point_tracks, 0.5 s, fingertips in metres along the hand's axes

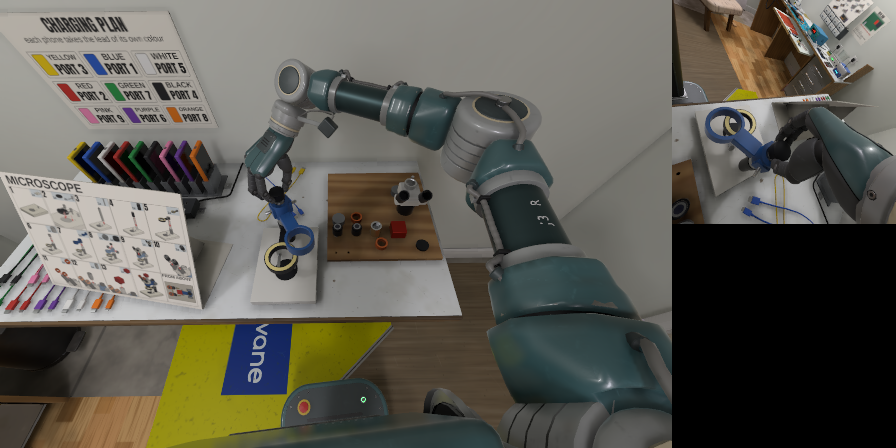R -135 -71 569, -1 59 81, -75 53 -39, 25, tips 15 24 124, 24 64 126, 6 65 125, -10 42 56, -22 42 51. Base. Head -6 55. Camera 638, -1 -58 -81
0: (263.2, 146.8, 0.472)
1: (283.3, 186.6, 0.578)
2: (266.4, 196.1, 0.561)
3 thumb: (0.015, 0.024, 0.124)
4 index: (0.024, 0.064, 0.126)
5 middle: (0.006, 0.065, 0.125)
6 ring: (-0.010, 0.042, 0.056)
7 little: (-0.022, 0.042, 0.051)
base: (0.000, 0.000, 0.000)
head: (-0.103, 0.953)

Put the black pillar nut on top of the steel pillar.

0: (264.5, 150.8, 0.480)
1: (281.6, 190.8, 0.583)
2: (270.3, 197.3, 0.571)
3 thumb: (0.017, 0.045, 0.118)
4 index: (0.022, 0.053, 0.122)
5 middle: (0.006, 0.055, 0.121)
6 ring: (-0.011, 0.043, 0.056)
7 little: (-0.021, 0.042, 0.051)
